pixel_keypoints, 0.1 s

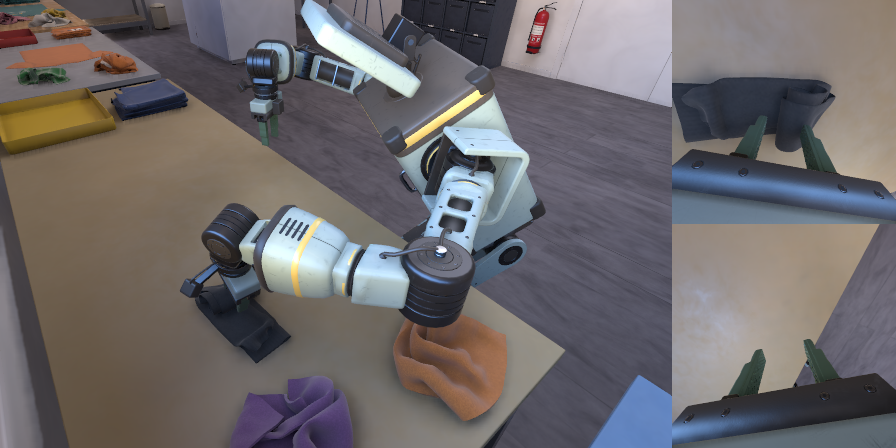R -195 -258 1134, -1 79 61, 29 -58 76, 54. L -198 139 757, -18 60 78, -56 -71 42, 48. Base. Camera 626, 0 -79 -61

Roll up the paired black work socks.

R430309500 L395547509393587502408624491 B500500500
